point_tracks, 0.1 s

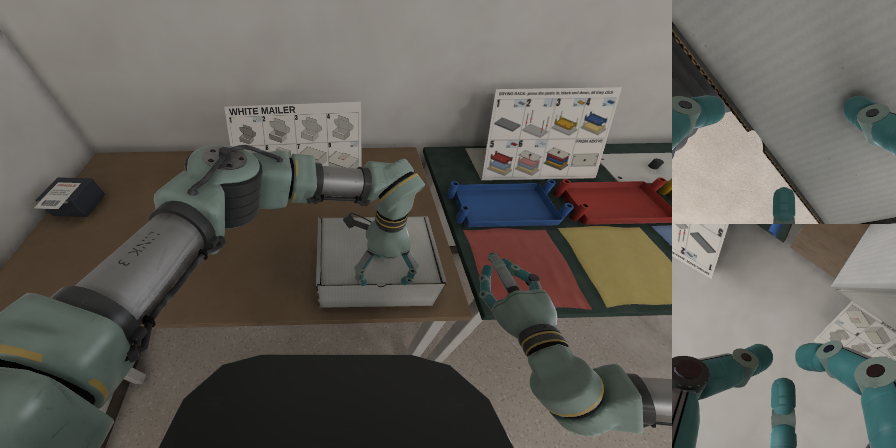R 318 82 583, -1 -62 78, -100 3 2, 20, tips 0 -18 146, 16 9 146, -16 9 147. L 107 106 674, 1 73 68, -2 -68 73, 90, tips 0 53 146, 46 -26 146, -46 -26 147. Base. Head 0 50. Camera 724, 0 -64 -77
0: (526.5, 317.1, 0.489)
1: (505.2, 264.1, 0.583)
2: (485.0, 264.7, 0.584)
3: (0.000, -0.018, 0.146)
4: (0.016, 0.009, 0.146)
5: (-0.016, 0.009, 0.147)
10: (387.6, 232.2, 0.592)
11: (378.6, 251.2, 0.714)
12: (385.0, 289.7, 0.634)
13: (0.000, 0.053, 0.146)
14: (0.046, -0.026, 0.146)
15: (-0.046, -0.026, 0.147)
base: (0.000, 0.000, 0.000)
head: (0.001, 0.872)

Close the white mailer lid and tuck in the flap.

0: (526.3, 316.9, 0.490)
1: (505.1, 264.0, 0.583)
2: (484.8, 264.6, 0.584)
4: (0.016, 0.008, 0.146)
10: (387.6, 231.3, 0.588)
11: (378.5, 249.5, 0.711)
12: (384.8, 288.8, 0.631)
13: (0.000, 0.055, 0.147)
14: (0.046, -0.026, 0.147)
